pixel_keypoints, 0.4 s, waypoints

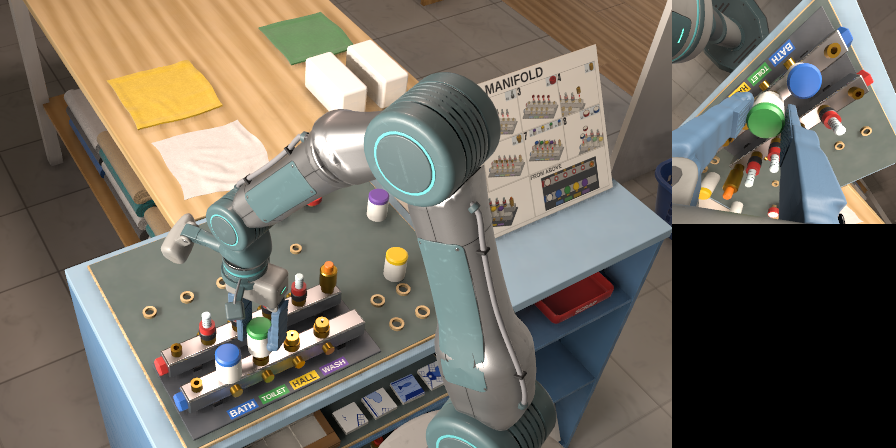R -136 164 1318, -5 71 70, -91 -32 27, 38. Base. Camera 1172, 5 -71 -70

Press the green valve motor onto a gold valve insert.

R410587506427671506397653505 B500500500
